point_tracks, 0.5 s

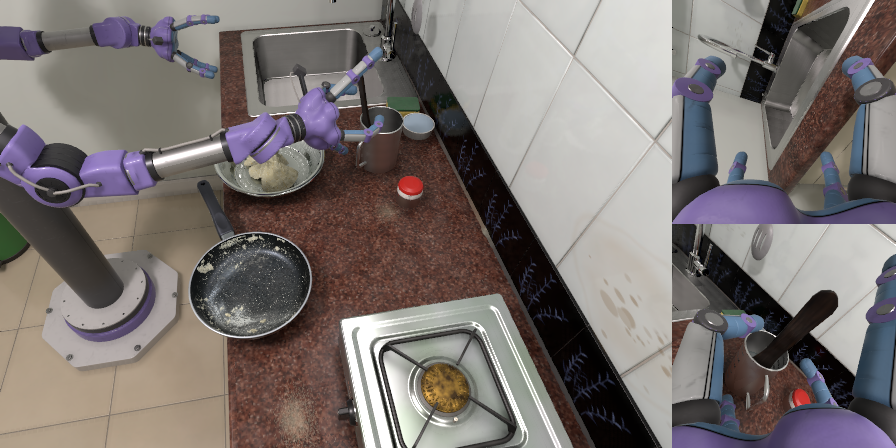R 65 -275 997, 80 -38 46, 56 75 -36, 83, tips 0 -52 179, 144 0 160, 0 51 178, -146 0 158. L -396 -567 1368, 97 6 23, 2 94 -34, 195, tips 0 110 179, 110 0 179, 0 -110 179, -110 0 179. Camera 1634, 2 -62 -78
0: (320.7, 118.2, 0.941)
1: (350.1, 90.4, 1.015)
2: (376.0, 119.3, 0.979)
3: (0.000, -0.052, 0.179)
4: (0.144, 0.000, 0.160)
5: (0.000, 0.051, 0.178)
6: (-0.146, 0.000, 0.158)
10: (171.2, 39.2, 1.341)
11: (208.3, 73.0, 1.332)
12: (213.6, 18.9, 1.404)
13: (0.000, 0.110, 0.179)
14: (0.110, 0.000, 0.179)
15: (0.000, -0.110, 0.179)
16: (-0.110, 0.000, 0.179)

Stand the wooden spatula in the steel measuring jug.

0: (288.5, 103.5, 0.862)
1: (322.2, 79.8, 0.946)
2: (349.1, 110.6, 0.906)
4: (0.146, 0.000, 0.157)
5: (0.000, 0.052, 0.179)
6: (-0.145, 0.000, 0.158)
10: (171.2, 39.2, 1.340)
11: (208.4, 73.0, 1.332)
12: (213.5, 18.9, 1.404)
